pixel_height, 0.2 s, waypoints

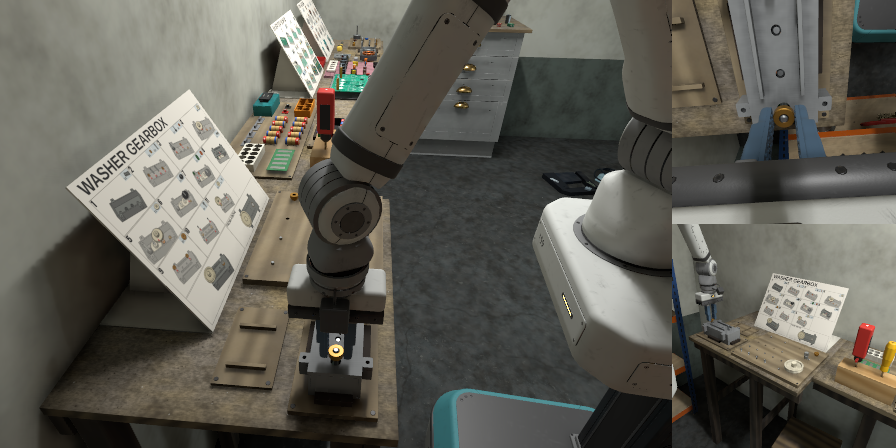R 5 441 354, 0 100 0, 100 0 -9, 20. Base. Camera 517, 1 57 82, 100 -1 0

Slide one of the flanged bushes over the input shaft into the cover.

R335352063500500500494 B500500500
